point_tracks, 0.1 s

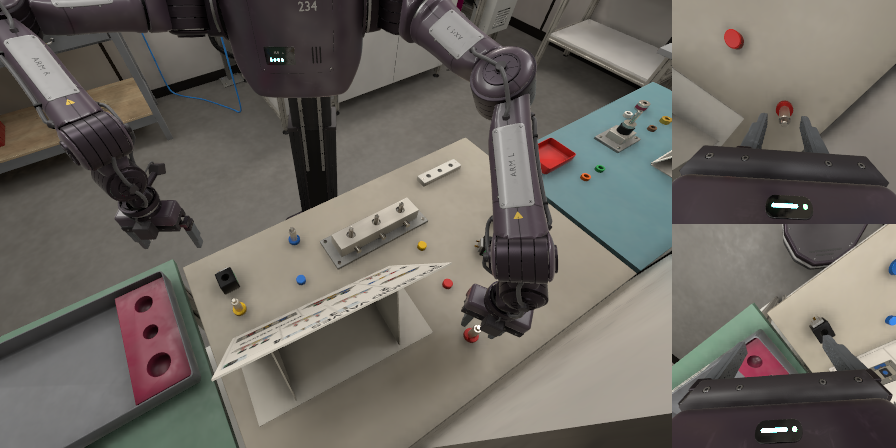R -369 41 739, 2 58 81, 100 -2 -1, 110. L 305 218 702, 1 58 81, 89 37 -28, 47. Base. Camera 1620, -2 -58 -81
0: (144.4, 207.9, 0.642)
1: (142.0, 241.7, 0.740)
2: (199.5, 240.6, 0.738)
10: (500.4, 303.9, 0.604)
11: (494.1, 332.7, 0.692)
12: (462.6, 318.5, 0.711)
base: (0.000, 0.000, 0.000)

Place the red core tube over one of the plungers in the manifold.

0: (144.4, 207.9, 0.642)
1: (142.0, 241.6, 0.740)
2: (199.5, 240.5, 0.738)
10: (494.3, 310.1, 0.627)
11: (488.9, 337.2, 0.715)
12: (458.5, 323.3, 0.733)
